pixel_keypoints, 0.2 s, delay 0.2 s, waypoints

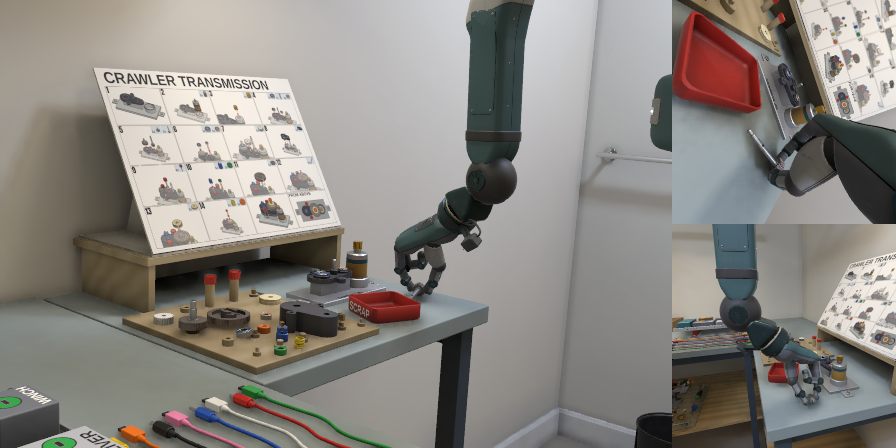R 139 103 1324, 8 86 50, -92 -13 37, 5, tips 16 32 123, 16 60 125, 7 44 63. Base. Camera 336, 5 -98 -17

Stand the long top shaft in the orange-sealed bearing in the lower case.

R576508489581591503569588500t500513496i502489496m500500500 B500500500
